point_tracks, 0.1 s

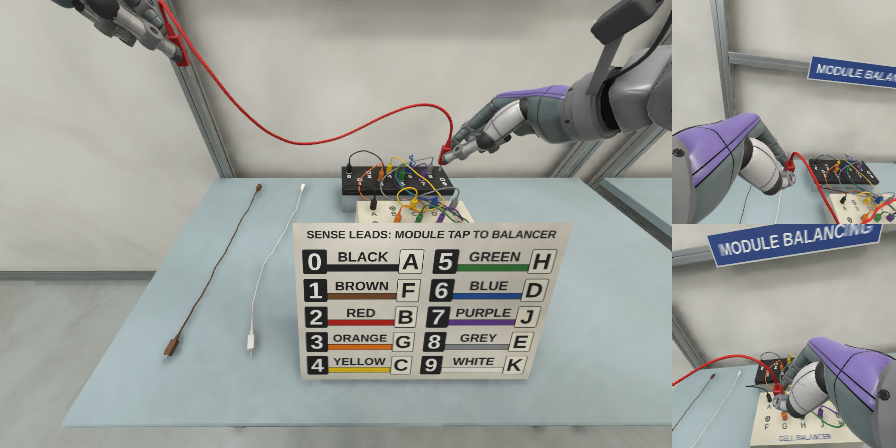R 176 -111 353, -62 41 67, 27 -69 67, 1, tips 15 36 124, 16 58 125, 7 45 63, -10 42 56. L -187 -202 260, 62 38 68, 23 75 -63, 2, tips 16 -34 124, 16 -57 125, 6 -45 62, -10 -43 56. Base. Head 0 46. Camera 512, 0 -70 -72
0: (546.3, 88.3, 0.273)
1: (450.1, 154.3, 0.346)
2: (449.2, 147.6, 0.360)
3: (0.015, 0.036, 0.124)
4: (0.016, 0.058, 0.125)
5: (0.007, 0.045, 0.063)
6: (-0.010, 0.042, 0.056)
10: (-4.3, -98.4, 0.177)
11: (167.0, 46.6, 0.253)
12: (171.3, 41.6, 0.266)
13: (0.016, -0.034, 0.124)
14: (0.016, -0.057, 0.125)
15: (0.006, -0.045, 0.062)
16: (-0.010, -0.043, 0.056)
base: (0.000, 0.000, 0.000)
head: (0.001, 0.799)

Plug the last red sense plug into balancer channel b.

0: (566.0, 87.3, 0.265)
1: (462.7, 153.3, 0.342)
2: (462.3, 147.2, 0.355)
3: (0.017, 0.049, 0.120)
4: (0.018, 0.046, 0.121)
6: (-0.010, 0.043, 0.056)
10: (38.1, -32.9, 0.203)
11: (180.4, 82.7, 0.276)
12: (183.6, 78.1, 0.290)
13: (0.017, -0.048, 0.120)
14: (0.019, -0.044, 0.120)
